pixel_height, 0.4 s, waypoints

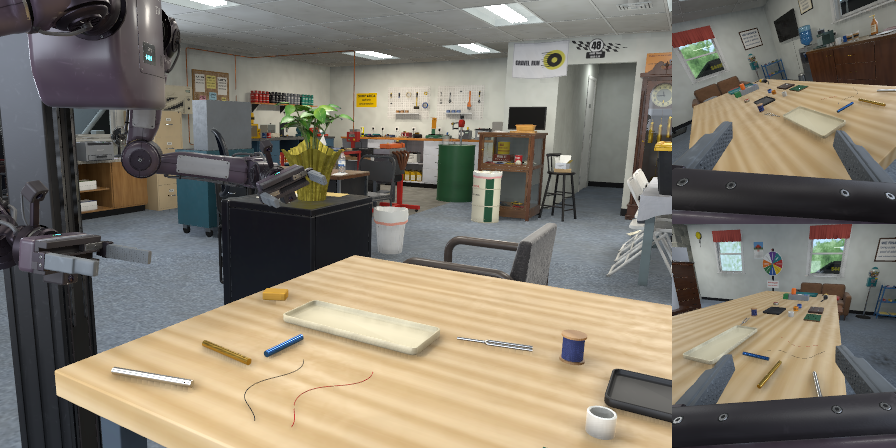R -311 199 759, 96 7 -27, -26 -11 -96, 110. L -80 149 1195, 46 7 -88, -83 37 -41, 110. Camera 334, 0 18 98, 100 -1 0

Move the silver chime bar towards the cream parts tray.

R116263133502500504500
